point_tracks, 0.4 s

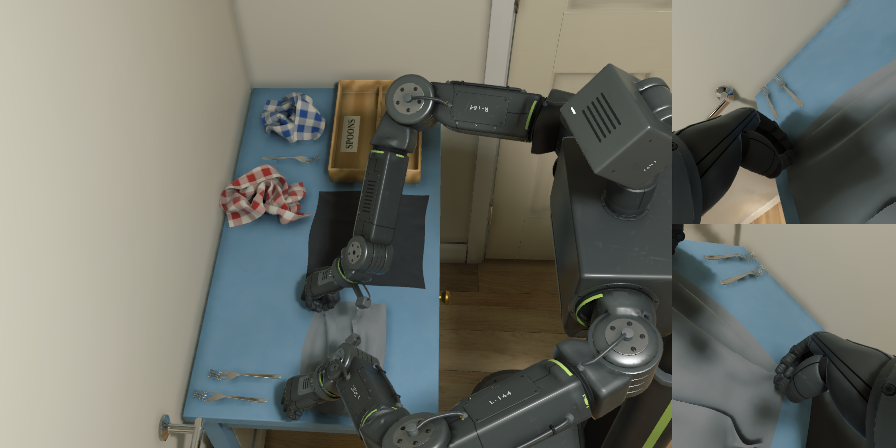R -26 171 1589, 6 60 80, -99 -3 9, 3, tips 14 36 101, 17 49 103, 3 53 103, -11 51 102, -23 53 92. L -56 336 1467, 6 60 80, 99 3 -10, 2, tips 14 -36 101, 18 -49 103, 3 -52 103, -11 -51 102, -23 -53 92. Base. Camera 2154, -8 -60 -79
0: (318.1, 274.2, 1.494)
1: (328.0, 306.6, 1.588)
2: (317.0, 306.1, 1.591)
3: (0.014, 0.036, 0.101)
4: (0.017, 0.049, 0.103)
5: (0.003, 0.053, 0.103)
6: (-0.011, 0.051, 0.102)
7: (-0.023, 0.053, 0.092)
10: (299.4, 372.3, 1.371)
11: (311.1, 401.2, 1.466)
12: (299.8, 400.6, 1.468)
13: (0.014, -0.036, 0.101)
14: (0.018, -0.049, 0.103)
15: (0.003, -0.052, 0.103)
16: (-0.011, -0.051, 0.102)
17: (-0.023, -0.053, 0.092)
base: (0.000, 0.000, 0.000)

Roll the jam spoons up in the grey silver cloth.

0: (320.3, 274.3, 1.495)
1: (329.6, 306.6, 1.590)
2: (319.9, 306.2, 1.592)
3: (0.014, 0.039, 0.100)
4: (0.017, 0.045, 0.102)
5: (0.003, 0.049, 0.104)
6: (-0.011, 0.049, 0.102)
7: (-0.023, 0.050, 0.092)
10: (301.7, 372.9, 1.372)
11: (313.2, 401.8, 1.466)
12: (302.5, 401.2, 1.469)
13: (0.014, -0.039, 0.100)
14: (0.018, -0.046, 0.103)
15: (0.003, -0.049, 0.104)
16: (-0.011, -0.048, 0.102)
17: (-0.023, -0.050, 0.092)
